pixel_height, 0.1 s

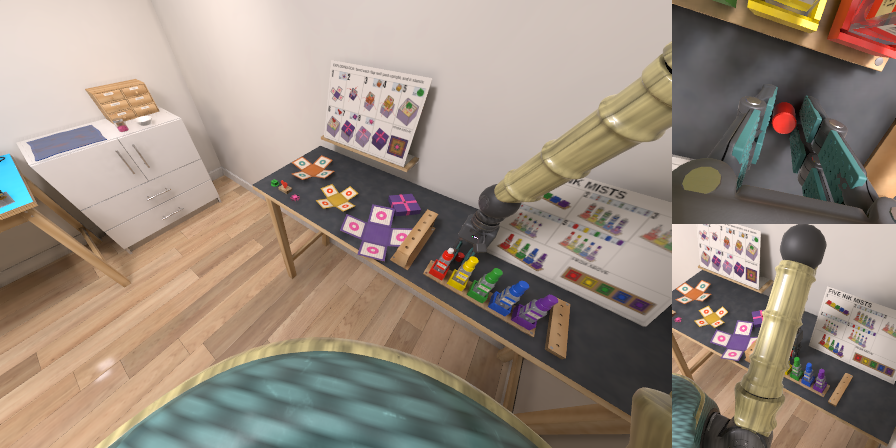R 407 598 427, 0 100 1, -78 0 63, 26. Camera 623, 0 73 69, 100 0 0

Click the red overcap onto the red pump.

R460254025500500500475
